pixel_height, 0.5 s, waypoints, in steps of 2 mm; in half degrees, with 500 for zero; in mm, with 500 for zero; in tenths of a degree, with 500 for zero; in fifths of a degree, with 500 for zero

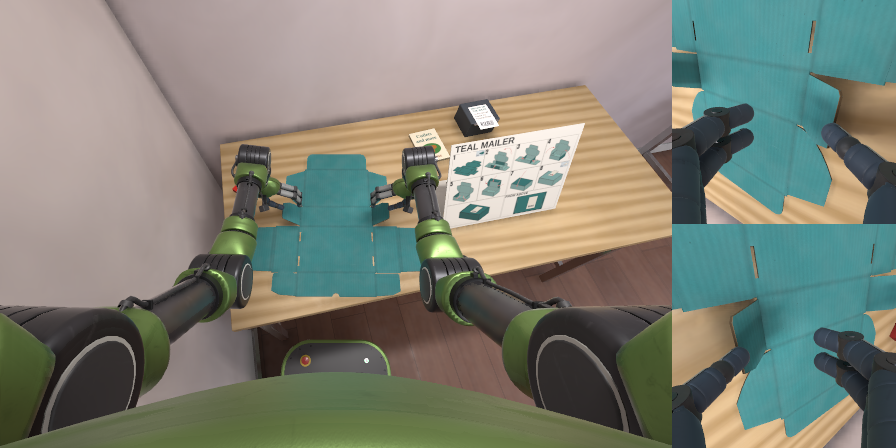R 150 871 495, -54 84 1, -84 -54 1, 54, tips 0 -38 145, 12 33 147, -12 33 147. L -148 873 498, 54 84 0, -84 54 1, 57, tips 0 41 146, 12 -33 147, -12 -33 147. Base. Head 0 64. Camera 1748, 0 90 44, 100 0 0

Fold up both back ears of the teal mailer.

R358203437499500518490t500509500i500500500m500500500 L312203436499500482486t500487499i500500500m500500500 B500500500
